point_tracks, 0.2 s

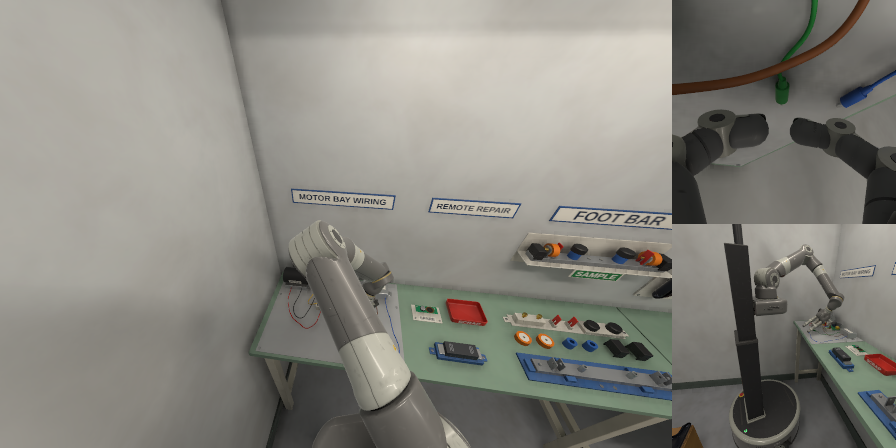R 28 417 880, -46 84 28, 43 49 -76, 16, tips 0 -24 157, 30 123 159, 0 15 157, -30 123 158. Base. Camera 1740, 0 -80 -60
0: (356.8, 306.6, 0.846)
1: (340.0, 325.5, 0.893)
2: (344.2, 333.2, 0.866)
3: (0.000, -0.024, 0.157)
4: (0.030, 0.123, 0.159)
5: (0.000, 0.015, 0.157)
6: (-0.030, 0.123, 0.158)
base: (0.000, 0.000, 0.000)

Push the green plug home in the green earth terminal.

0: (356.8, 306.9, 0.845)
1: (340.4, 326.5, 0.889)
2: (343.7, 332.6, 0.868)
3: (0.000, -0.021, 0.156)
5: (0.000, 0.014, 0.157)
